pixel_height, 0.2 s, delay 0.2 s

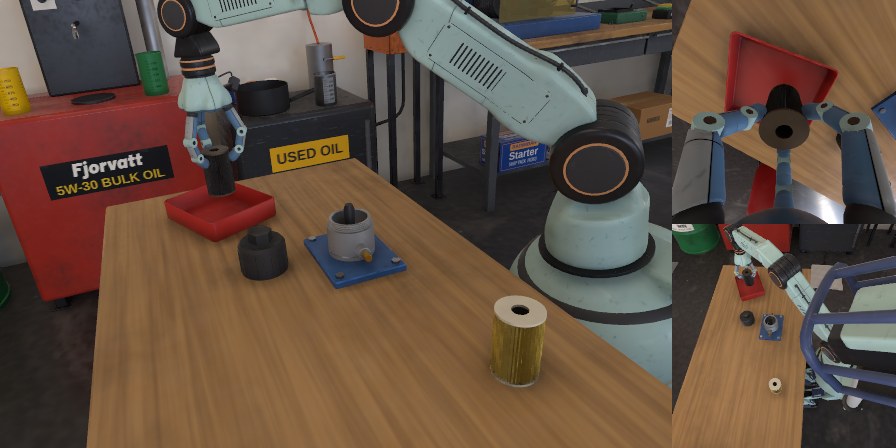R -251 295 932, 1 100 0, 55 0 -83, 46, tips 0 -31 145, 27 16 145, -28 16 145. Base. Camera 427, -3 44 90, 100 8 0

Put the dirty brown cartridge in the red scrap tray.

R214157126500501501485t500527487i468480480m533481480
